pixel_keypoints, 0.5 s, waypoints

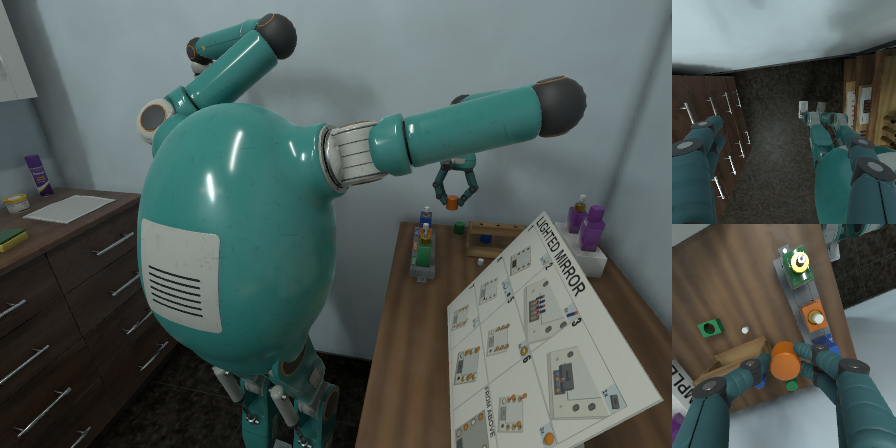R 318 -67 975, 3 90 44, -82 -23 52, 23, tips 0 -21 145, 12 18 146, -12 20 146. L -368 -268 1098, 3 89 45, 91 16 -38, 126, tips 0 75 145, 12 -74 147, -12 -74 147. Base. Camera 559, -3 -90 -45

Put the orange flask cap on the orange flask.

R595418534596481537586478528t500514495i500488496m500488496 L372307500399371500362366500 B500500500
